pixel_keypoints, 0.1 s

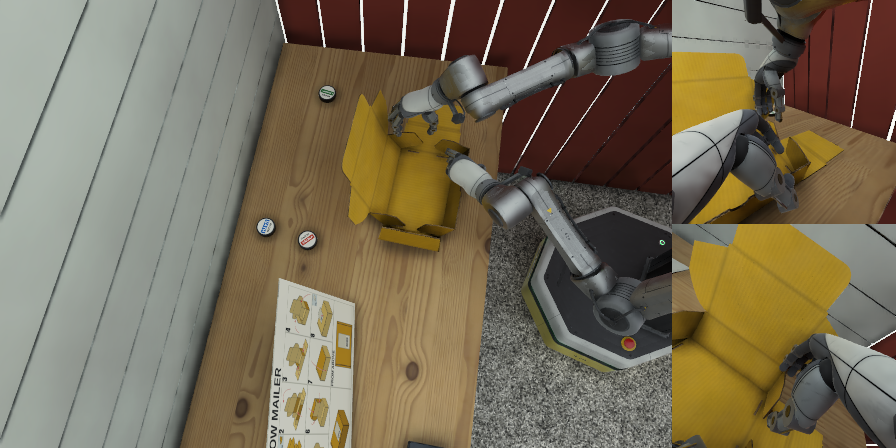R 204 -241 1414, 12 42 90, -98 -11 18, 63, tips 12 11 134, 25 91 136, 7 91 135, -11 91 131. L 333 -165 1413, 15 -30 94, 86 51 2, 20, tips 16 -25 122, 17 -76 124, 7 -47 80, -11 -43 71. Base. Camera 1388, -7 -33 -94

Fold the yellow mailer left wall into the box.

R579321509596366508561361509t500500500i500499500m500499500r500500500 L628422512632415511617400511t500500500i500500500m500500500r500500500 B500500500
